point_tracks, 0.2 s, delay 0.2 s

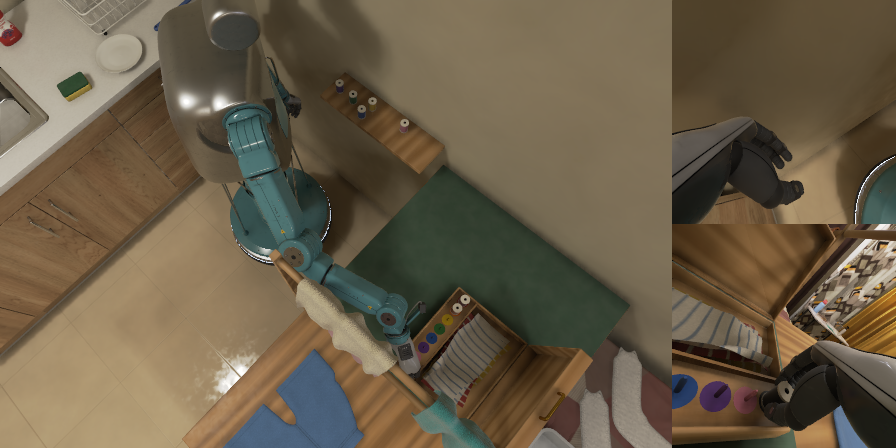R 202 394 1311, 9 47 88, 27 84 -48, 24, tips 16 26 124, 21 65 125, 4 65 125. L -190 -457 2015, -15 58 80, -57 61 -55, 30, tips 15 -24 124, 21 -69 125, 4 -69 125. Base. Camera 2226, -6 -35 -94
0: (409.5, 354.8, 1.206)
1: (404.8, 356.9, 1.321)
2: (410.1, 372.3, 1.301)
3: (0.016, 0.026, 0.124)
4: (0.021, 0.065, 0.125)
5: (0.004, 0.065, 0.125)
10: (292.8, 93.7, 1.919)
11: (286.9, 119.1, 2.001)
12: (294.1, 113.5, 2.028)
13: (0.015, -0.024, 0.124)
14: (0.021, -0.069, 0.125)
15: (0.004, -0.069, 0.125)
base: (0.000, 0.000, 0.000)

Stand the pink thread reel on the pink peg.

0: (409.5, 354.8, 1.206)
1: (404.0, 354.6, 1.325)
2: (410.9, 374.7, 1.297)
3: (0.016, 0.020, 0.124)
4: (0.021, 0.071, 0.125)
5: (0.004, 0.073, 0.125)
10: (292.8, 93.7, 1.919)
11: (286.9, 119.0, 2.001)
12: (294.1, 113.4, 2.028)
